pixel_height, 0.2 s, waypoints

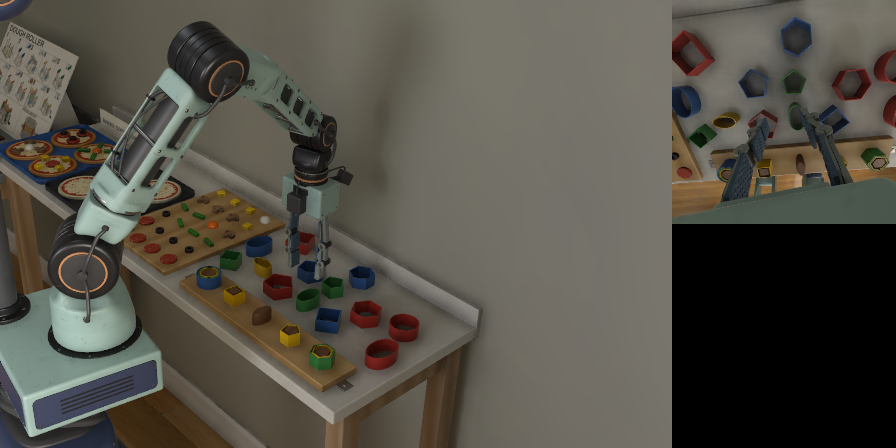R -17 884 1448, -1 100 0, 79 1 -61, 55. Base. Camera 968, 2 48 88, 100 -5 0

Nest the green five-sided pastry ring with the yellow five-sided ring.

R335264067500491499500 B500500500
